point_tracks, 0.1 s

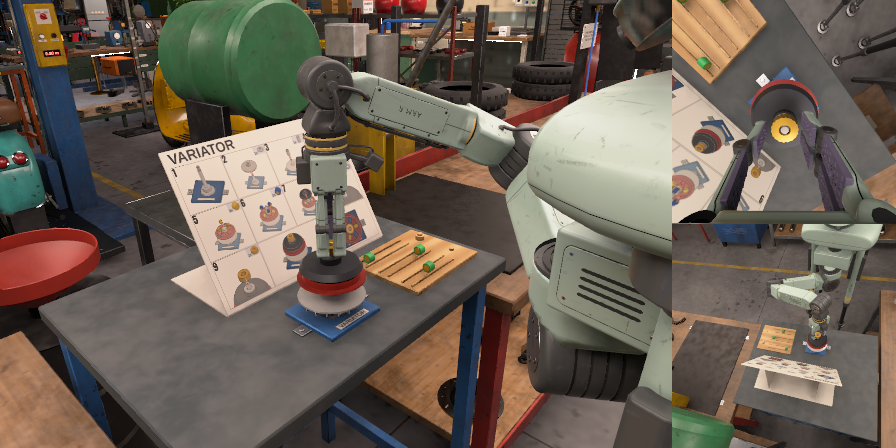R -10 24 821, 3 91 41, 8 40 -91, 43. Camera 500, -3 -91 -41
0: (326.2, 166.6, 0.772)
1: (327.5, 229.7, 0.850)
2: (330.3, 246.5, 0.792)

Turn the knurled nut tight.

0: (326.2, 166.5, 0.772)
1: (328.0, 232.4, 0.840)
2: (329.8, 243.4, 0.802)
